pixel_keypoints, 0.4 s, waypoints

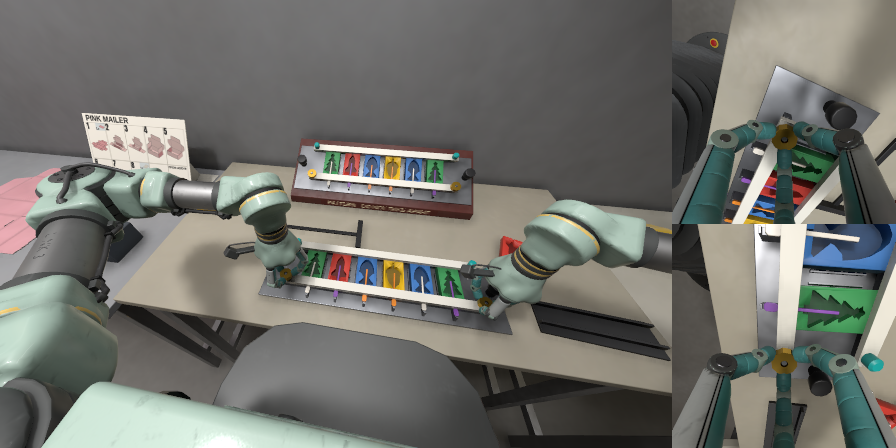R 335 175 497, 0 69 73, 59 -59 56, 23, tips 0 -19 146, 17 10 146, -17 10 146. L -124 121 548, 0 68 73, -70 -53 49, 24, tips 0 21 146, 16 -9 145, -18 -10 145. Base. Camera 541, 0 -68 -73

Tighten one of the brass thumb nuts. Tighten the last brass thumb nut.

R681573500642613528656617473t500515493i481489489m519490489 L440527498452565496446580501t500487494i486508492m515507492 B500500500
